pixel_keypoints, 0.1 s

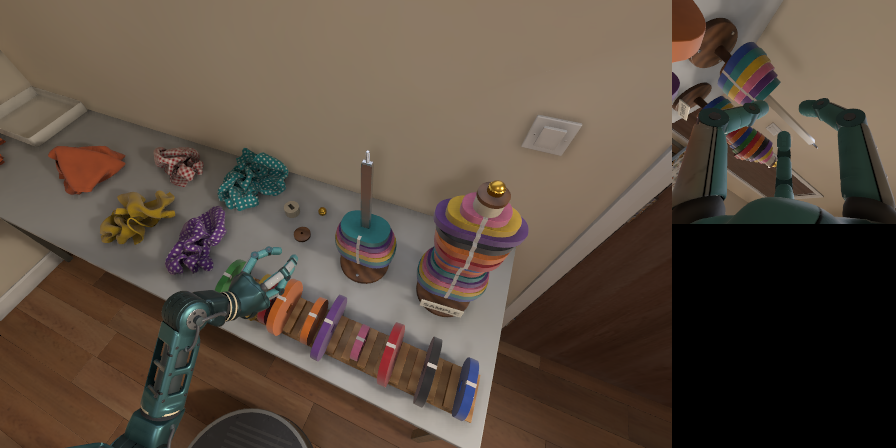R -117 87 762, 61 -56 56, -17 -78 -60, 42, tips 0 -30 152, 25 15 152, -26 15 152. Base. Camera 1692, -6 -57 -82

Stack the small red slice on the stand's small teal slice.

R397631490440594506431561510t500500500i500500500m500500500 B500500500
